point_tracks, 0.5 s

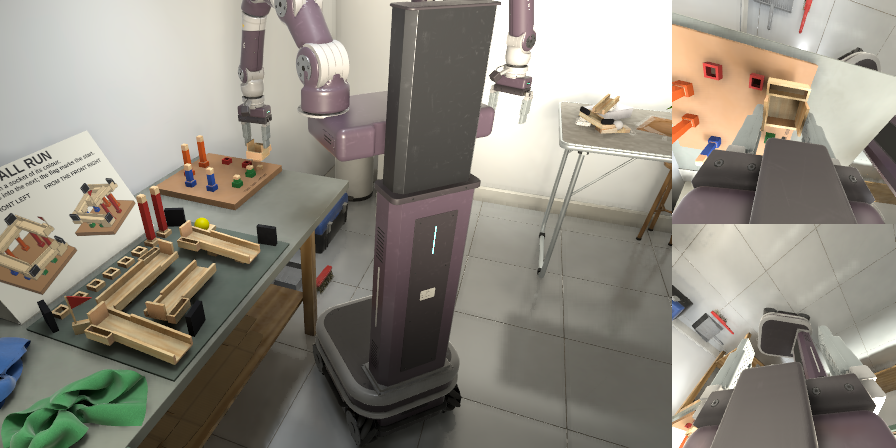R 532 -338 1453, 0 86 52, 69 37 -62, 94. L -257 -266 1523, 0 86 51, 95 16 -27, 55. Base. Camera 690, 0 -85 -52
0: (513.3, 75.0, 1.390)
1: (489.4, 110.3, 1.488)
2: (523.1, 118.6, 1.417)
10: (253.1, 105.2, 1.461)
11: (266.7, 142.9, 1.513)
12: (245.9, 140.2, 1.533)
base: (0.000, 0.000, 0.000)

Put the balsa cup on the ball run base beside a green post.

10: (254.4, 108.4, 1.483)
11: (266.1, 145.4, 1.535)
12: (248.9, 142.6, 1.555)
